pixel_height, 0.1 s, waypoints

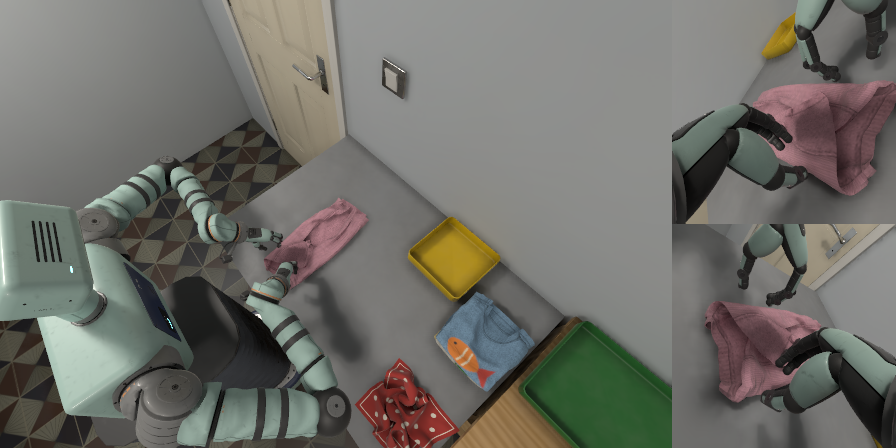R -241 919 314, 2 100 5, 24 -5 97, 31, tips 12 18 104, 18 61 105, 4 61 105. L -310 916 423, 8 100 2, -96 8 -25, 32, tips 13 -17 104, 18 -61 105, 4 -62 105. Base. Camera 983, -10 88 47, 99 11 0

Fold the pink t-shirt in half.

R287280045500510500501t500500500i500499500m500500500 L268254045501496500499t500499500i500500500m500501500 B500500500
